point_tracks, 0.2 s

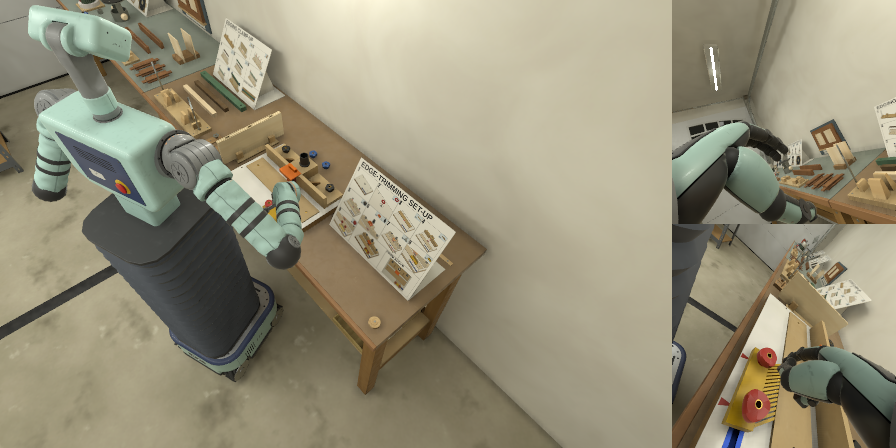R -203 -57 1396, 0 61 79, -36 -74 57, 0, tips 28 68 78, 25 93 101, 4 33 58. L -982 -473 1533, 25 -23 94, 26 95 17, 60, tips 12 -3 104, 18 -76 105, 4 -76 105. Base. Camera 1182, 0 -61 -80
0: (275.7, 185.0, 1.300)
1: (280.4, 209.5, 1.390)
2: (278.9, 205.6, 1.401)
3: (0.028, 0.068, 0.078)
4: (0.025, 0.093, 0.101)
5: (0.004, 0.033, 0.058)
10: (63.7, 103.6, 1.420)
11: (94.7, 115.5, 1.539)
12: (87.4, 95.5, 1.526)
13: (0.012, -0.003, 0.104)
14: (0.018, -0.076, 0.105)
15: (0.004, -0.076, 0.105)
base: (0.000, 0.000, 0.000)

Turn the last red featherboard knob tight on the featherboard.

0: (275.3, 186.0, 1.299)
1: (280.3, 210.8, 1.387)
2: (278.8, 206.9, 1.399)
3: (0.028, 0.065, 0.079)
4: (0.024, 0.092, 0.102)
5: (0.004, 0.033, 0.054)
10: (63.7, 103.6, 1.420)
11: (94.7, 115.5, 1.539)
12: (87.4, 95.4, 1.526)
13: (0.013, -0.003, 0.104)
15: (0.003, -0.077, 0.105)
